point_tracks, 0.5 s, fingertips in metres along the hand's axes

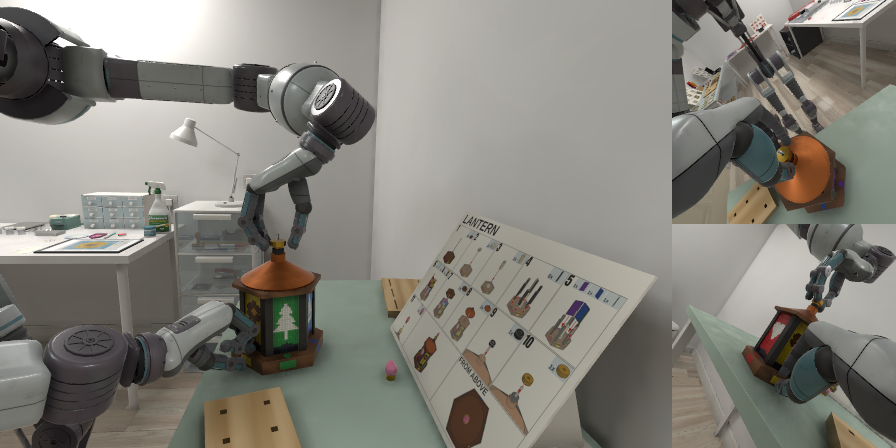R -163 226 631, 42 64 64, 49 -75 44, 0, tips 21 44 153, 24 73 155, 9 54 93. L -105 27 666, -1 98 19, 100 1 -1, 31, tips 21 -32 153, 33 -83 155, 8 -83 155. Base. Camera 371, 2 -98 -18
0: (195.2, 320.5, 0.554)
1: (237.8, 358.3, 0.626)
2: (244.7, 347.8, 0.635)
3 thumb: (0.021, 0.044, 0.153)
4 index: (0.024, 0.073, 0.155)
5 middle: (0.009, 0.054, 0.093)
10: (276.2, 171.9, 0.643)
11: (291.6, 237.8, 0.666)
12: (264.1, 237.6, 0.666)
13 thumb: (0.021, -0.032, 0.153)
14 index: (0.033, -0.083, 0.155)
15 middle: (0.008, -0.083, 0.155)
base: (0.000, 0.000, 0.000)

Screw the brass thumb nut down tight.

0: (195.8, 322.4, 0.555)
1: (238.0, 360.3, 0.627)
2: (245.0, 349.9, 0.635)
4 index: (0.024, 0.068, 0.154)
10: (276.3, 171.5, 0.645)
11: (286.0, 234.9, 0.688)
12: (267.9, 239.8, 0.645)
